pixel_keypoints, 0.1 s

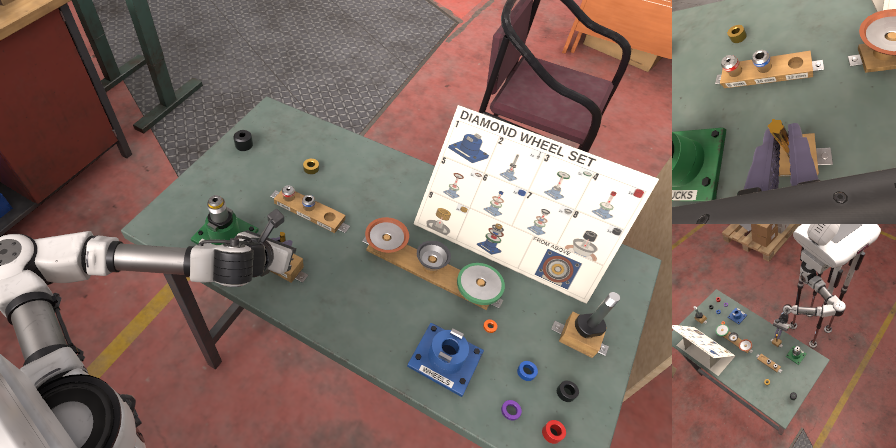R -113 42 1111, 29 -13 95, 92 32 -23, 11. Base. Camera 1007, 0 -61 -79

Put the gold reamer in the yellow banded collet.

R422535486442518487450524489 B500500500
